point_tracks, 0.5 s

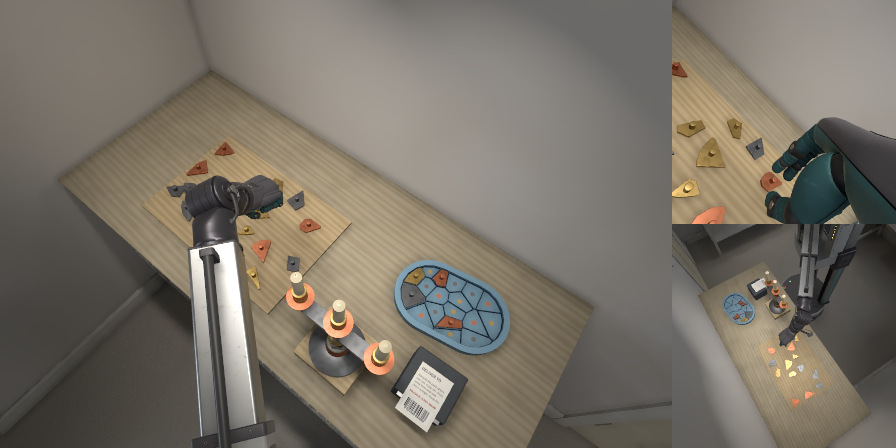R -172 -36 915, 0 48 88, 52 -74 41, 20, tips 15 30 122, 24 65 123, 6 66 123, -9 31 78, -18 32 70. Base. Camera 971, 1 -49 -87
0: (251.3, 177.1, 0.810)
1: (255.4, 213.7, 0.907)
2: (265.9, 201.0, 0.924)
3: (0.015, 0.030, 0.122)
4: (0.024, 0.065, 0.123)
5: (0.006, 0.066, 0.123)
6: (-0.009, 0.031, 0.078)
7: (-0.018, 0.032, 0.070)
base: (0.000, 0.000, 0.000)

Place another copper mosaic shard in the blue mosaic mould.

0: (247.6, 209.8, 0.899)
1: (251.1, 239.8, 0.996)
2: (261.9, 228.2, 1.012)
4: (0.023, 0.065, 0.123)
7: (-0.018, 0.032, 0.071)
